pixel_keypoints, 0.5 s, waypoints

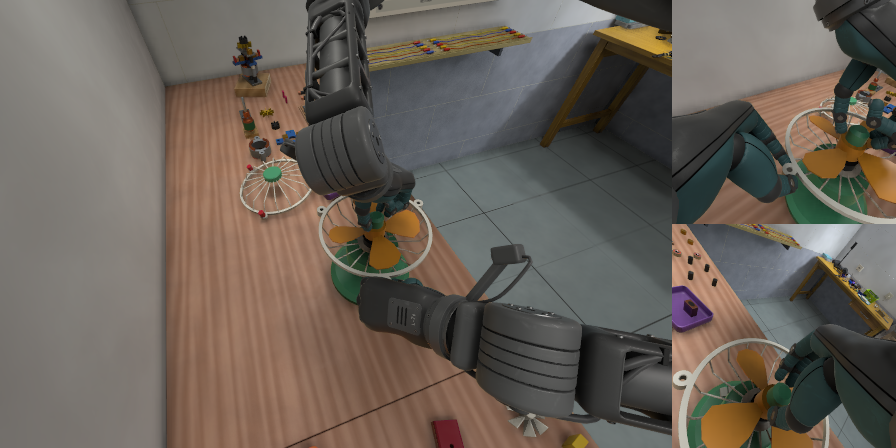R 67 -13 513, 1 64 77, 66 -58 47, 31, tips 15 24 124, 24 70 126, 7 70 125, -10 40 66. L 73 89 465, 8 1 100, 99 7 -8, 5, tips 15 -32 124, 16 -59 126, 7 -45 63, -10 -43 57. Base. Camera 560, -1 -64 -76

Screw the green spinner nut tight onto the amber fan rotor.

R547400500534493513544481487t500509501i500489500m500491501r500500499 L556616501555587501541585501t502494499i501508498m500500499r500500500 B500500500
